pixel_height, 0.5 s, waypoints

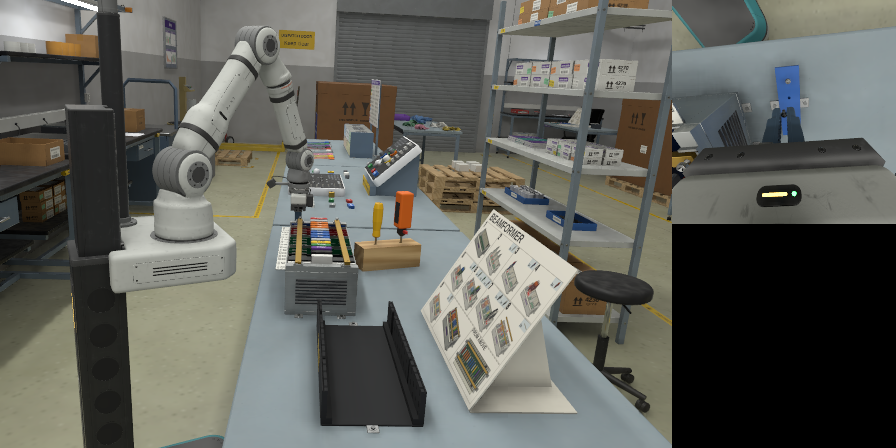R -99 476 1715, 0 100 1, -4 -1 100, 8. Base. Camera 549, 1 26 97, 100 -5 0

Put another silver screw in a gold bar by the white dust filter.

R305204168500500500492 B500500500
